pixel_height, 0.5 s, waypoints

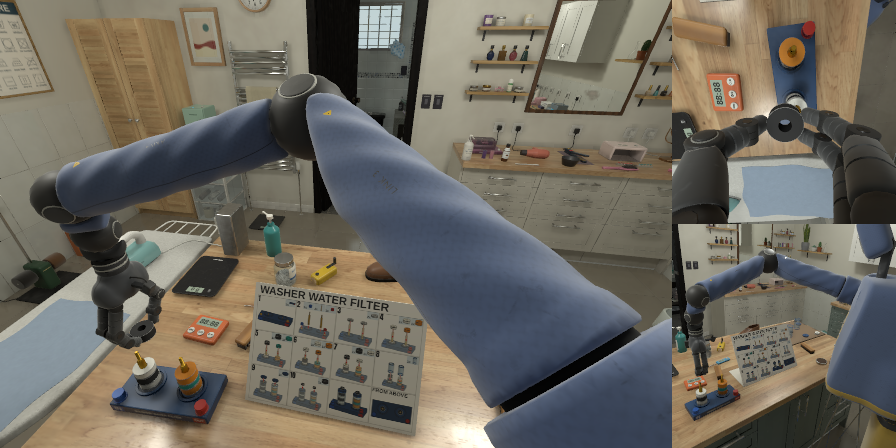R -454 573 491, 0 100 0, -31 0 -95, 39, tips 0 -31 176, 15 31 178, -15 29 178. Base. Camera 782, 0 51 86, 100 0 0

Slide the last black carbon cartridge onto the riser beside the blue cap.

R130339191500500501485t500510498i500492499m500493498
